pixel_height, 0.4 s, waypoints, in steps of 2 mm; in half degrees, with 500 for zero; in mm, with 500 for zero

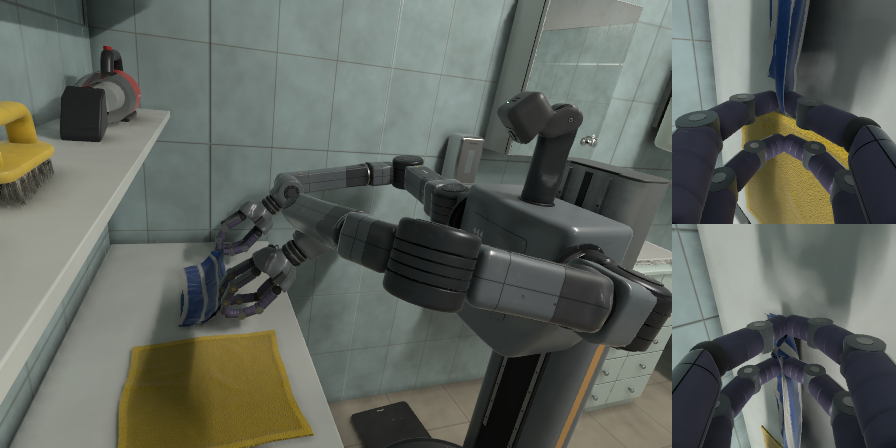R -289 514 1087, -69 68 -25, 66 73 17, 0, tips 22 -3 177, 22 9 177, -22 7 177, -22 -12 177. L -191 515 778, -71 68 -19, 63 73 25, 0, tips 22 5 177, 22 -13 177, -22 -5 177, -22 7 176. Camera 1445, 4 35 94, 99 -11 0

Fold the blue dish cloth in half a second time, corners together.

R239253451496500508500t500526485i500461476m500461475r500539477 L251312451496499508500t500472484i500541476m500537476r500464477
